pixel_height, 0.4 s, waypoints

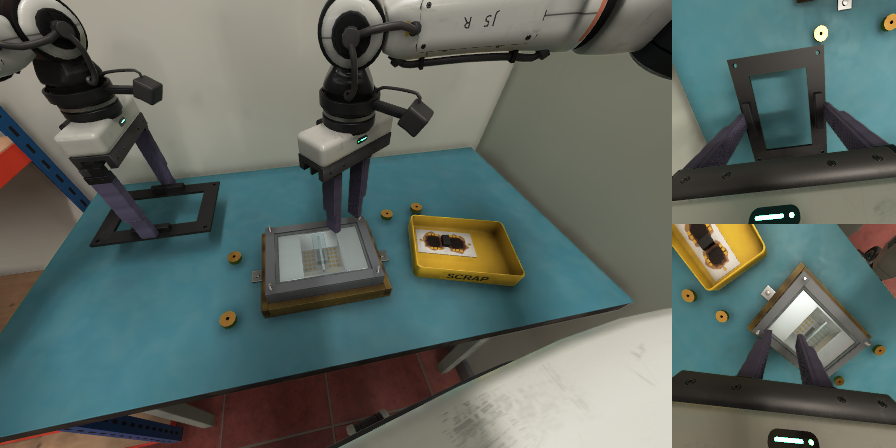R 15 309 307, -1 100 0, -72 0 -70, 40. L -323 314 343, -1 100 0, 19 0 -98, 123. Base. Camera 405, 0 73 68, 100 0 0

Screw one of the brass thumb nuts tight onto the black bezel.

R375195092500404500500 L200207104499500500482 B500500500
